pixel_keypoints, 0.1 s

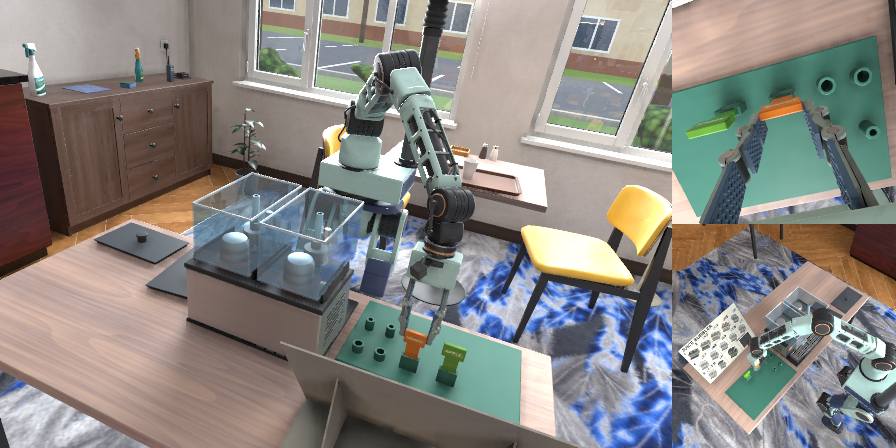R 173 222 926, -16 92 35, -92 -26 29, 45. Base. Camera 691, 11 -89 -44

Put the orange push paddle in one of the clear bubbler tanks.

R593581500593662501568648498 B500500500
